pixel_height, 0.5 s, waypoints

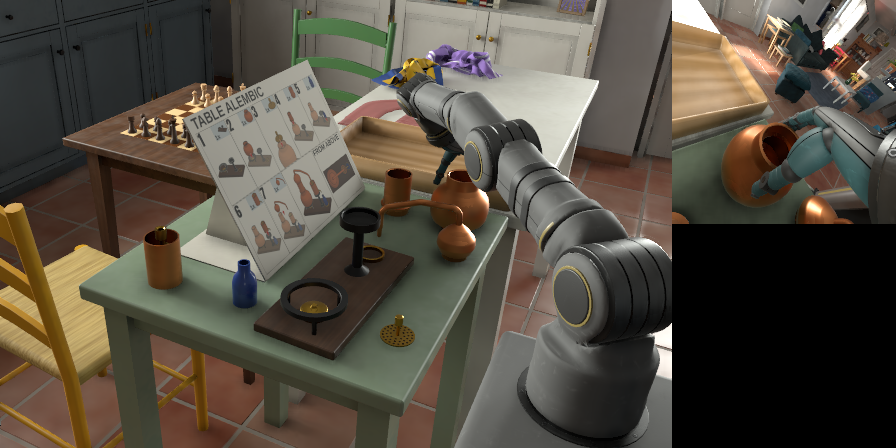R 269 550 1192, 1 98 18, 100 0 -2, 81, tips 13 -9 104, 20 88 105, 5 89 105. Base. Camera 645, 2 48 88, 100 -4 0

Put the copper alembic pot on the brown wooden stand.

R461180095499500501464t501526500i500482501m500485500 B500500500
